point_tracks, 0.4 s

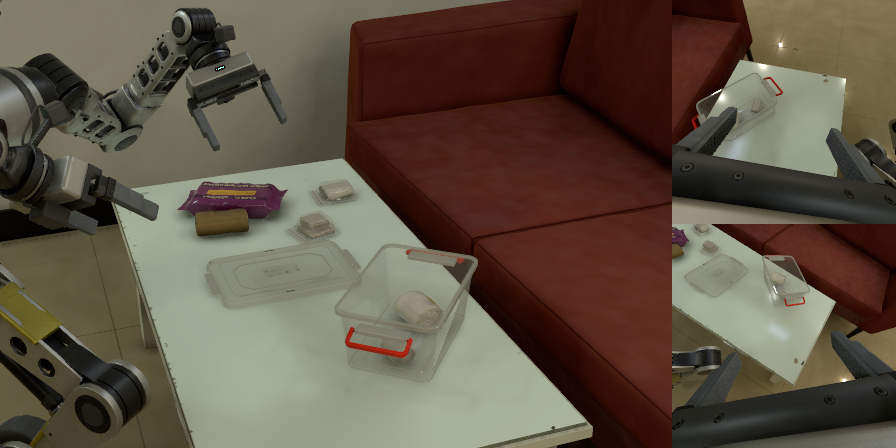R -278 -8 1268, 62 36 69, 77 -16 -61, 110. L -143 -155 1627, 46 85 -26, -88 39 -27, 110. Camera 1338, -2 -90 -43
0: (37.5, 179.7, 1.184)
1: (84.3, 224.8, 1.307)
2: (149.9, 208.2, 1.228)
10: (215.3, 68.0, 1.658)
11: (210.5, 142.5, 1.609)
12: (282.6, 113.2, 1.645)

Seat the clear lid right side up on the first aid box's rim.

0: (36.7, 174.3, 1.181)
1: (83.6, 220.0, 1.304)
2: (149.4, 203.0, 1.225)
10: (215.0, 63.9, 1.655)
11: (210.2, 138.4, 1.606)
12: (282.4, 109.2, 1.641)
